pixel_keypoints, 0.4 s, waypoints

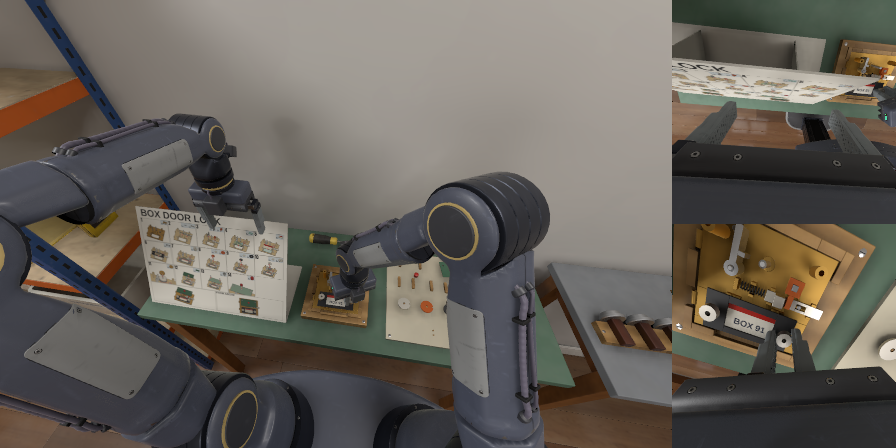R 43 216 716, 0 67 74, 95 -23 21, 17. L -234 3 586, 0 67 74, 99 11 -10, 110. Base. Camera 1589, 0 -67 -74

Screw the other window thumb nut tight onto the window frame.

R516579500509608512518614488 L382440500427505500374496500 B500500500
